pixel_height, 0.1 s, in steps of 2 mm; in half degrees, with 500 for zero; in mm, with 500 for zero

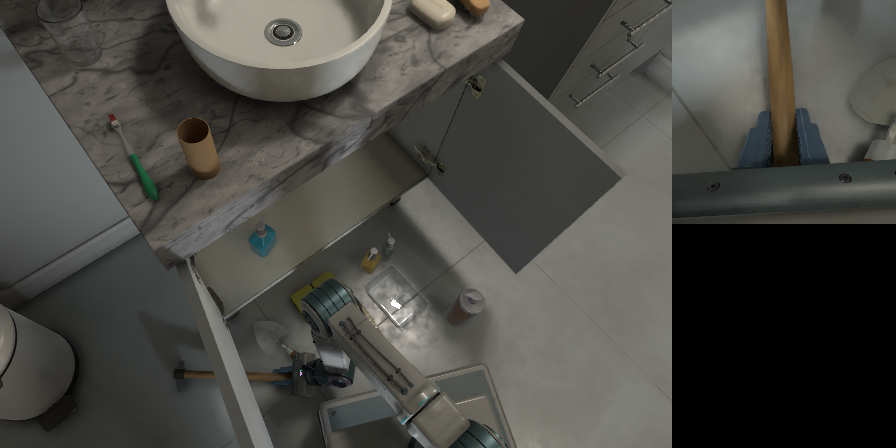R -91 1479 219, -78 63 1, 1 0 100, 21. Camera 1496, 5 90 43, 100 -5 0

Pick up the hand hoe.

R276376013500500500479
